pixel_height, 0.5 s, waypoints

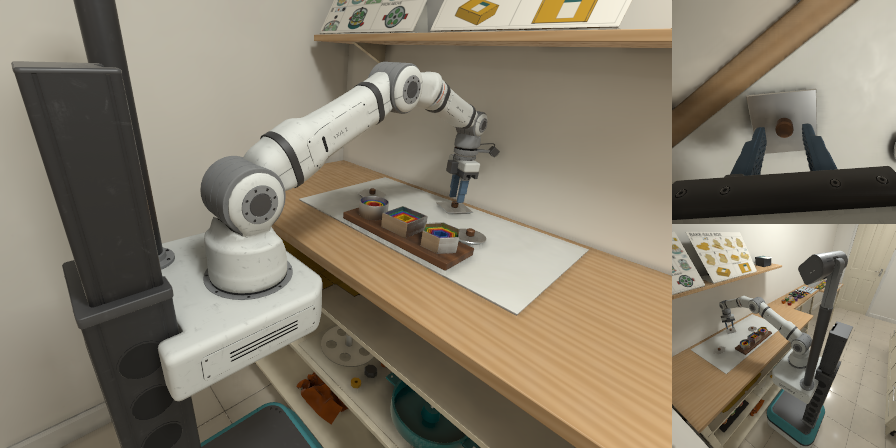R 399 380 1038, 0 100 -1, 15 -1 -99, 40. Base. Camera 433, 2 43 90, 100 -4 0

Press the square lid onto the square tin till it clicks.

R454202030500498500500
